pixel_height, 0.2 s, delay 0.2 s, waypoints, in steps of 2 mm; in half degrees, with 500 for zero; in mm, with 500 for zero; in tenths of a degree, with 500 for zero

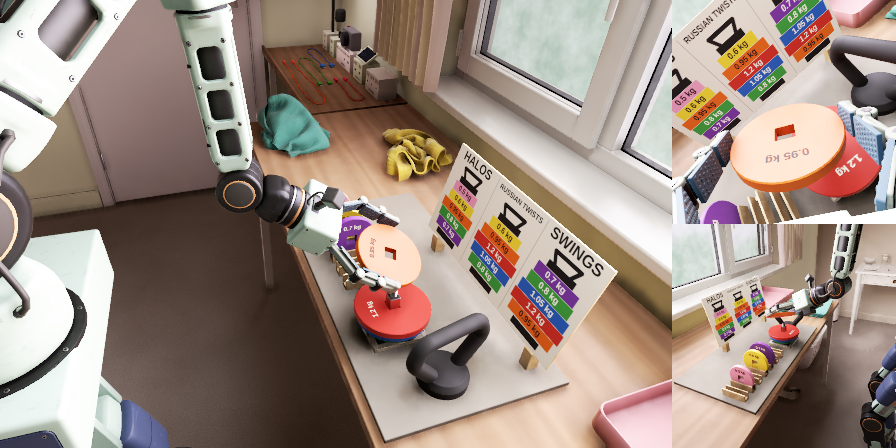R 104 510 611, 84 53 9, -7 26 -96, 119. Base. Camera 1421, 1 59 80, 100 -2 0

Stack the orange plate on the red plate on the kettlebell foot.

R394256456486480474486 B500500500
